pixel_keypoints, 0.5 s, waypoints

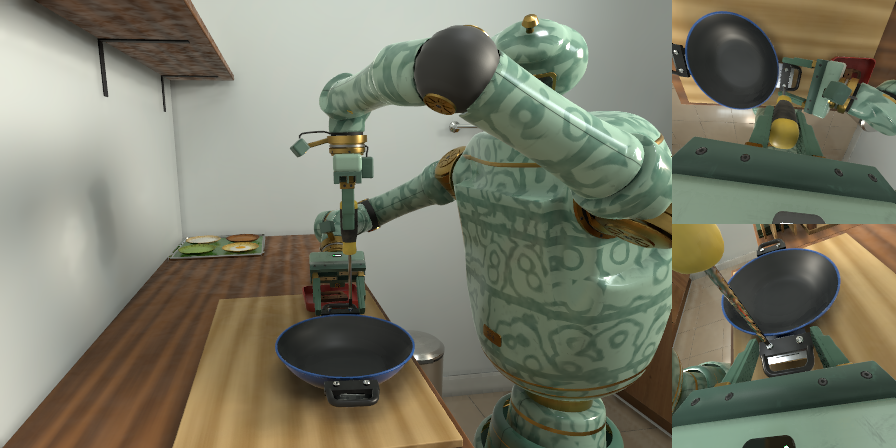R 8 157 831, 5 71 -70, -100 3 -4, 71. L 23 -6 796, 3 98 21, 3 -21 98, 29. Base. Camera 384, -1 -98 -19

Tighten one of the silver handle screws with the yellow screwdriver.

R500549500524622500482623500 L510394499501493480521495519 B500500500
